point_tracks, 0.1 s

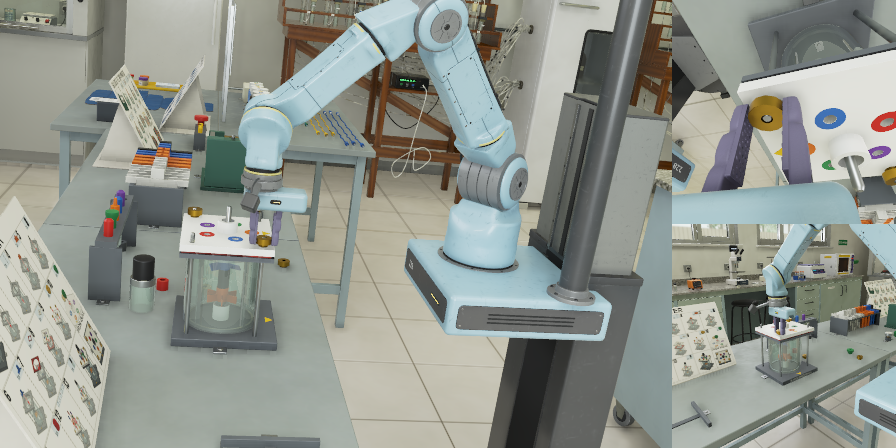R -136 21 1364, -12 95 29, -99 -8 -15, 25. Base. Camera 1421, 12 -95 -29
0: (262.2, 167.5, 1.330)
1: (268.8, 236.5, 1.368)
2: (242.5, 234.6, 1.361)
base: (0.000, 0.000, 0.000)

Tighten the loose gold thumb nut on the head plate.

0: (263.7, 166.8, 1.335)
1: (266.7, 236.9, 1.364)
2: (247.4, 232.3, 1.376)
